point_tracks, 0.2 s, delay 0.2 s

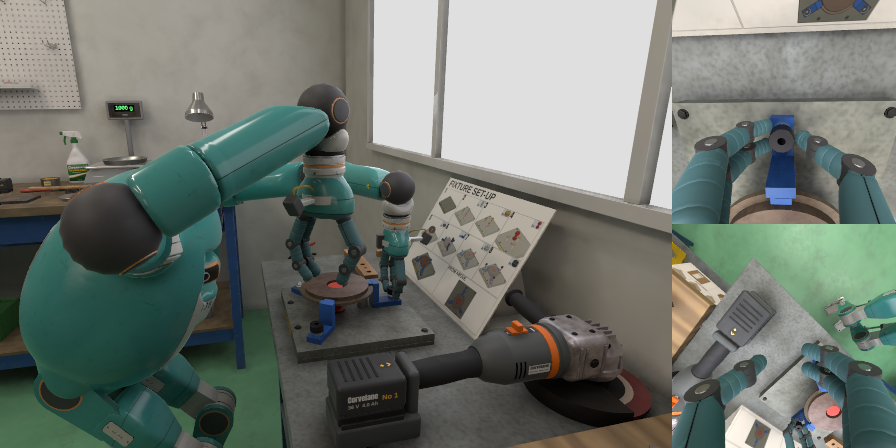R -14 72 633, 1 97 26, -86 -12 50, 37, tips 0 -28 145, 12 27 146, -12 27 146. L 131 147 957, 0 95 30, 15 29 -94, 24, tips 0 21 145, 12 -21 146, -12 -20 147. Base. Camera 455, -1 -97 -26
0: (323.8, 192.6, 0.602)
1: (341.9, 274.6, 0.619)
2: (309.6, 267.8, 0.647)
3: (0.000, -0.028, 0.145)
4: (0.012, 0.027, 0.146)
5: (-0.012, 0.027, 0.146)
10: (394.6, 237.8, 0.921)
11: (395.3, 291.9, 0.936)
12: (389.8, 283.5, 0.978)
13: (0.000, 0.021, 0.145)
14: (0.012, -0.021, 0.146)
15: (-0.012, -0.020, 0.147)
base: (0.000, 0.000, 0.000)

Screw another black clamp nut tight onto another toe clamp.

0: (323.8, 192.4, 0.602)
1: (342.0, 274.4, 0.619)
2: (309.7, 267.7, 0.647)
3: (0.000, -0.027, 0.145)
5: (-0.012, 0.026, 0.146)
10: (397.6, 235.6, 0.933)
11: (398.1, 289.5, 0.945)
12: (393.3, 281.0, 0.989)
13: (0.000, 0.022, 0.145)
15: (-0.012, -0.021, 0.147)
